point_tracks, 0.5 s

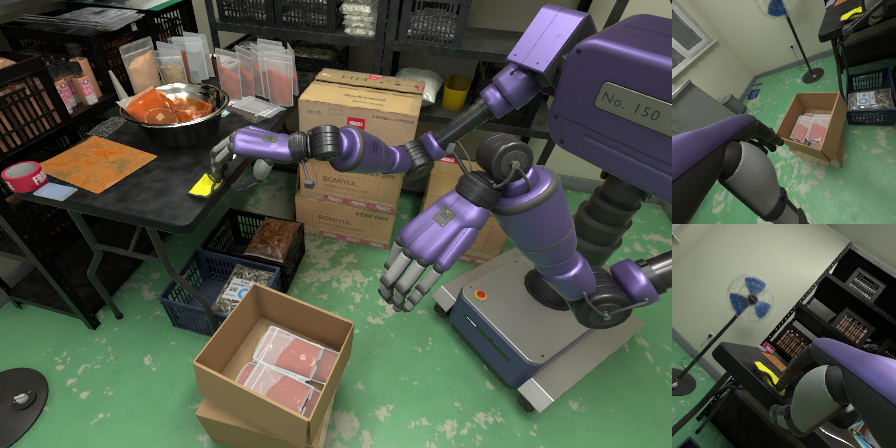R -336 -137 1097, -64 50 58, -76 -49 -43, 31, tips 27 54 217, 37 112 220, 7 110 219, -22 108 213, -48 111 191. L 208 120 878, 7 69 72, 86 -40 30, 168, tips 26 19 216, 37 -182 218, 7 -183 219, -22 -184 213, -49 -181 180. Camera 1402, 3 -73 -68
0: (246.5, 155.9, 1.027)
1: (234.7, 183.6, 1.108)
2: (220.2, 174.8, 1.087)
3: (0.027, 0.054, 0.217)
4: (0.037, 0.112, 0.220)
5: (0.007, 0.110, 0.219)
6: (-0.022, 0.108, 0.213)
7: (-0.048, 0.111, 0.191)
10: (423.4, 239.3, 0.792)
11: (446.9, 254.7, 0.907)
12: (387.3, 288.3, 0.850)
13: (0.026, 0.019, 0.216)
14: (0.037, -0.182, 0.218)
15: (0.007, -0.183, 0.219)
16: (-0.022, -0.184, 0.213)
17: (-0.049, -0.181, 0.180)

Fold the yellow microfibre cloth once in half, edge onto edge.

0: (256.2, 164.8, 1.043)
1: (233.9, 185.8, 1.110)
2: (224.0, 176.9, 1.087)
3: (0.027, 0.059, 0.217)
4: (0.037, 0.105, 0.219)
5: (0.007, 0.106, 0.219)
6: (-0.022, 0.104, 0.213)
7: (-0.048, 0.107, 0.191)
10: (423.5, 239.3, 0.792)
11: (446.9, 254.7, 0.907)
12: (387.4, 288.2, 0.850)
